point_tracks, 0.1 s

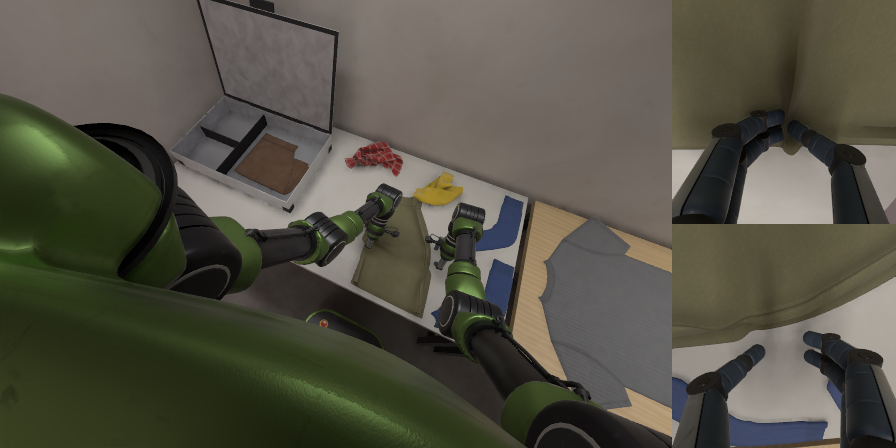R 387 121 955, 4 36 93, 33 -88 33, 42, tips 0 -30 146, 12 29 147, -12 29 147. L 144 64 1019, 0 43 90, -41 83 -39, 1, tips 0 12 143, 12 -7 145, -12 -5 146. Base. Head 26 64. Camera 967, 0 -43 -90
0: (449.6, 246.2, 0.844)
1: (435.7, 262.6, 0.945)
2: (438.9, 247.5, 0.966)
3: (0.000, -0.030, 0.146)
4: (0.012, 0.029, 0.147)
5: (-0.012, 0.029, 0.147)
10: (375.1, 226.4, 0.910)
11: (369.8, 241.0, 1.015)
12: (371.6, 236.6, 1.023)
13: (0.000, 0.012, 0.143)
14: (0.012, -0.007, 0.145)
15: (-0.012, -0.005, 0.146)
base: (0.000, 0.000, 0.000)
head: (0.454, 1.124)

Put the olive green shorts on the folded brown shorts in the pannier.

0: (443.7, 246.8, 0.843)
1: (430.1, 262.8, 0.945)
2: (434.0, 247.9, 0.965)
10: (374.7, 226.9, 0.913)
11: (369.5, 241.4, 1.017)
12: (371.2, 237.2, 1.025)
13: (0.000, -0.011, 0.130)
14: (0.012, 0.012, 0.135)
15: (-0.012, 0.016, 0.134)
